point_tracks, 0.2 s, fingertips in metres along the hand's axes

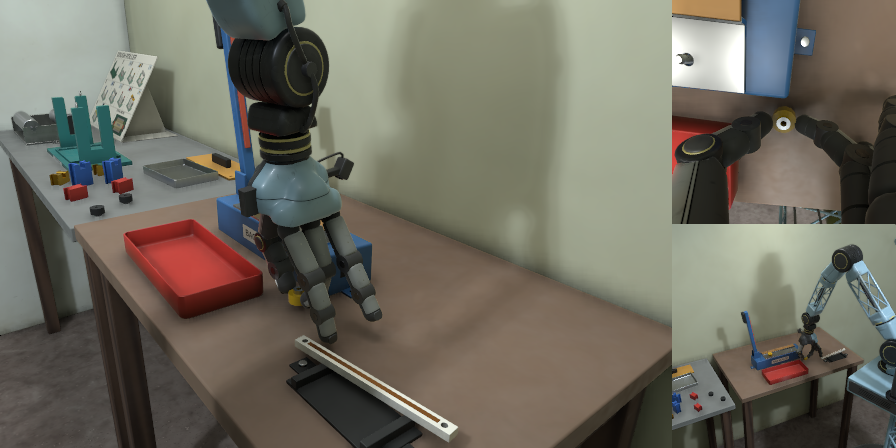R -50 80 681, 4 90 43, 65 30 -70, 23, tips 0 -24 176, 30 108 170, 0 22 178, -30 97 175. Camera 355, 1 -93 -36
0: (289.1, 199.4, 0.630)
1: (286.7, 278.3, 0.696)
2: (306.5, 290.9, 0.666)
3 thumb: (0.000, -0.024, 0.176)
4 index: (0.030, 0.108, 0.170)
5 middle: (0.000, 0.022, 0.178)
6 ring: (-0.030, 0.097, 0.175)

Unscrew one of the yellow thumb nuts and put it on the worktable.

0: (292.2, 191.1, 0.622)
1: (290.8, 272.4, 0.685)
2: (304.9, 280.5, 0.667)
3 thumb: (0.000, -0.019, 0.174)
4 index: (0.030, 0.109, 0.170)
5 middle: (0.000, 0.015, 0.176)
6 ring: (-0.030, 0.098, 0.175)
